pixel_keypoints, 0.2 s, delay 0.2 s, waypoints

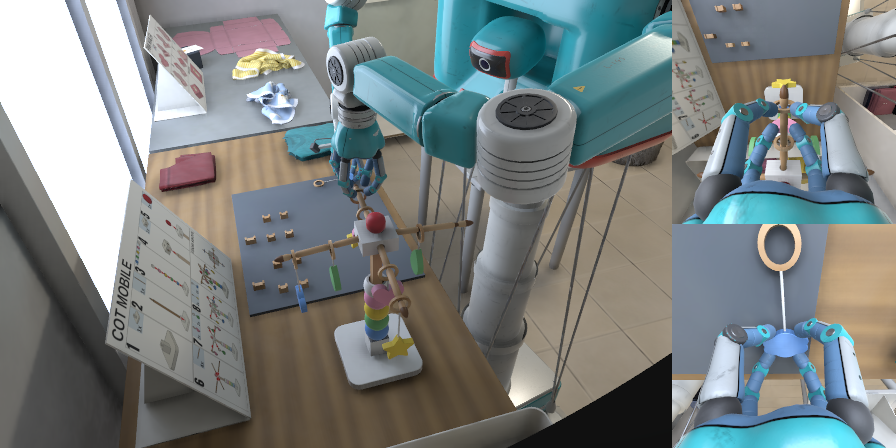R 33 -138 1383, 6 78 62, 51 -56 65, 32, tips 0 -22 123, 24 0 123, 0 24 123, -24 0 123. L 39 -66 835, 4 76 65, 57 -55 61, 23, tips 0 19 123, 18 0 123, 0 -18 123, -18 0 123. Base. Camera 771, -6 -78 -62

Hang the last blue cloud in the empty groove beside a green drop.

R509365495507427499514417492t500508497i488500495m500488495r512500495 L520342493527428492516444496t500500500i500500500r500500500 B500500500
